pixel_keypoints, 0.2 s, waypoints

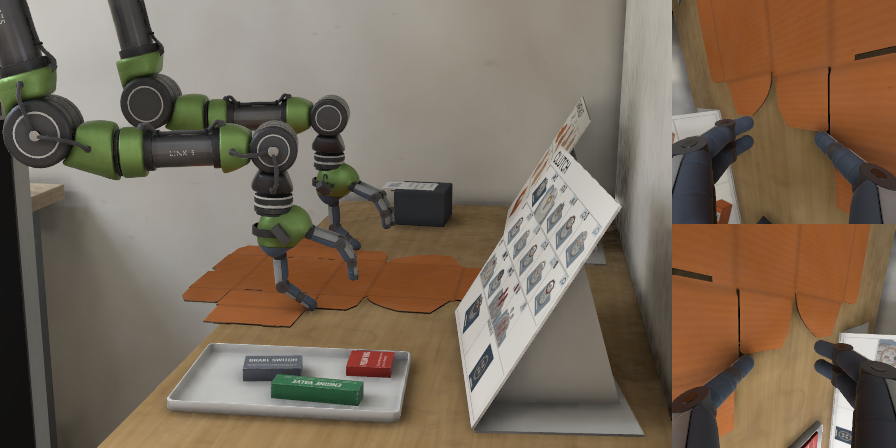R -10 96 1536, 62 76 18, 78 -60 -15, 66, tips 0 -42 146, 12 41 146, -12 41 146. L 66 15 1881, 57 82 -7, -71 53 46, 66, tips 0 42 146, 12 -41 147, -12 -41 147. Base. Camera 1367, -1 -97 -23

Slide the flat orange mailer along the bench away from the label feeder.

R443505498468618498513567498t500496500i500500500m500500500 L496437498514531499549494497t500505500i500500500m500500500 B500500500
